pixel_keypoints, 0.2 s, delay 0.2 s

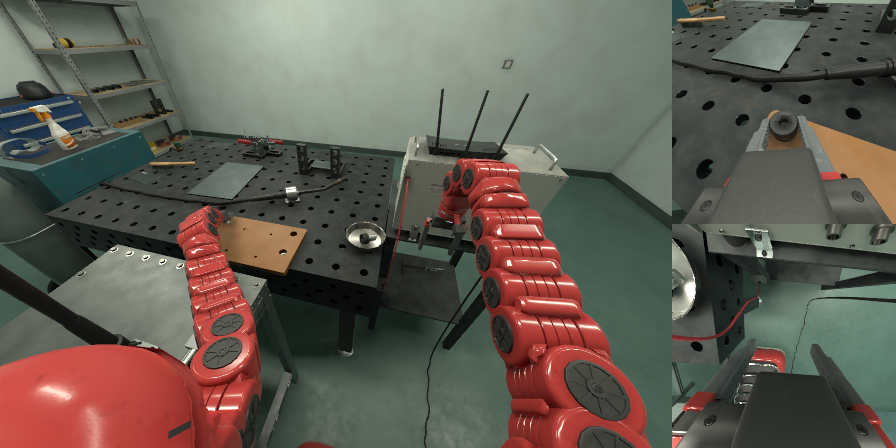R 316 78 711, 0 76 65, 97 17 -19, 80. L -458 -34 924, -19 -9 98, 97 -16 18, 39. Camera 632, 0 -76 -65

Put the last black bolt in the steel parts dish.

R610492502581531501614539502 L392483514395482503383489490
